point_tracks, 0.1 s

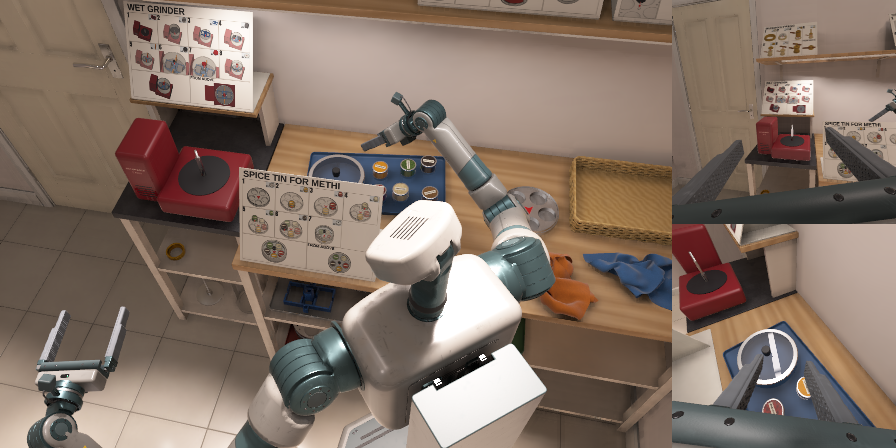R 115 -251 1800, -52 14 85, 70 -50 51, 64. L -524 199 1285, 4 -76 64, 98 -8 -16, 128. Base. Camera 1526, -6 -59 -81
0: (396.8, 129.6, 1.699)
1: (363.5, 146.3, 1.779)
2: (382.1, 134.4, 1.821)
10: (75.1, 365.9, 1.208)
11: (124.7, 313.0, 1.274)
12: (61.8, 316.9, 1.297)
base: (0.000, 0.000, 0.000)

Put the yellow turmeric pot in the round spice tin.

0: (395.1, 132.1, 1.729)
1: (366.9, 148.8, 1.824)
2: (388.7, 139.4, 1.856)
10: (75.1, 366.0, 1.208)
11: (124.7, 313.0, 1.274)
12: (61.8, 316.8, 1.297)
